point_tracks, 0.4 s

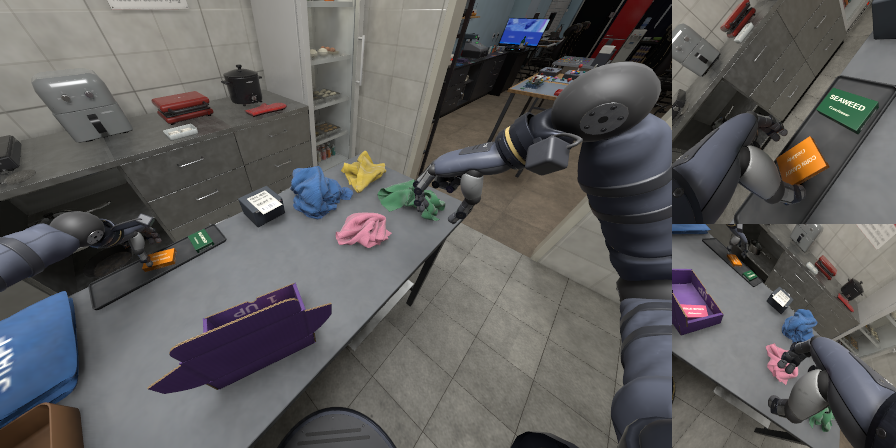R 188 -25 412, 0 72 70, -75 -46 47, 41, tips 15 19 124, 23 75 125, 6 75 125, -10 41 66, -21 39 59. L -544 79 661, 0 72 70, 36 65 -67, 76, tips 15 -1 124, 24 -92 125, 6 -92 126, -10 -40 66, -22 -39 59. Base. Camera 1415, 0 -72 -70
0: (463.2, 146.9, 0.329)
1: (453.9, 216.5, 0.398)
2: (421.8, 202.3, 0.427)
3: (0.015, 0.019, 0.124)
4: (0.023, 0.075, 0.125)
5: (0.006, 0.075, 0.125)
6: (-0.010, 0.041, 0.066)
7: (-0.021, 0.039, 0.059)
10: (124.1, 220.2, 0.577)
11: (147.5, 262.2, 0.629)
12: (153.5, 238.4, 0.693)
13: (0.015, -0.001, 0.124)
14: (0.024, -0.092, 0.125)
15: (0.006, -0.092, 0.126)
16: (-0.010, -0.040, 0.066)
17: (-0.022, -0.039, 0.059)
base: (0.000, 0.000, 0.000)

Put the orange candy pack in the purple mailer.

0: (463.3, 147.0, 0.329)
1: (454.0, 216.6, 0.398)
2: (421.8, 202.3, 0.427)
3: (0.015, 0.020, 0.124)
4: (0.023, 0.076, 0.125)
10: (132.5, 229.4, 0.600)
11: (154.4, 269.1, 0.652)
12: (159.6, 245.4, 0.716)
13: (0.015, -0.002, 0.124)
14: (0.024, -0.093, 0.125)
16: (-0.010, -0.041, 0.066)
17: (-0.021, -0.039, 0.060)
